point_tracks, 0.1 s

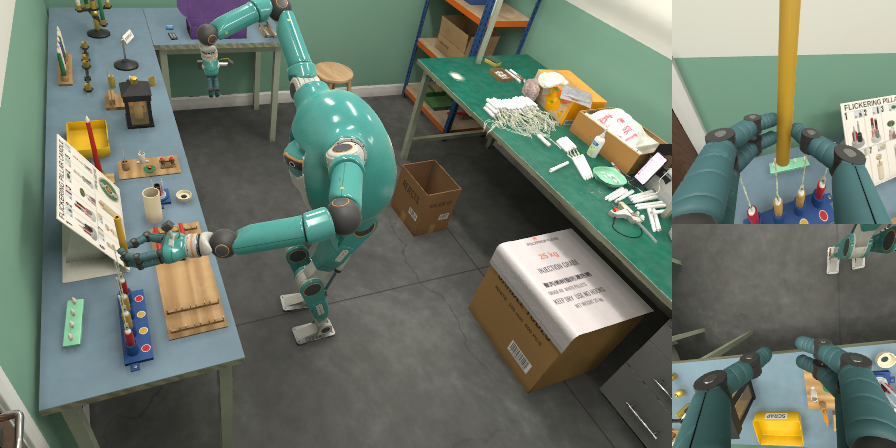R -478 -520 1903, -10 63 77, 25 77 -59, 26, tips 0 -22 145, 12 21 146, -12 21 146. L -507 64 1183, -100 7 -4, -7 -65 76, 11, tips 0 15 145, 12 -13 146, -12 -13 146. Base. Camera 1260, 14 -72 -67
0: (209.4, 62.4, 1.811)
1: (211.8, 86.0, 1.917)
2: (212.9, 93.1, 1.890)
3: (0.000, -0.022, 0.145)
4: (0.012, 0.021, 0.146)
5: (-0.012, 0.021, 0.146)
10: (175.9, 245.9, 1.188)
11: (127.6, 245.0, 1.195)
12: (124.3, 253.8, 1.172)
13: (0.000, 0.015, 0.145)
14: (0.012, -0.013, 0.146)
15: (-0.012, -0.013, 0.146)
base: (0.000, 0.000, 0.000)

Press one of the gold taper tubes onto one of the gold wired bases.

10: (168.0, 250.4, 1.180)
11: (117.7, 250.7, 1.177)
12: (115.9, 256.8, 1.163)
13: (0.000, -0.001, 0.138)
14: (0.012, -0.002, 0.141)
15: (-0.012, -0.002, 0.142)
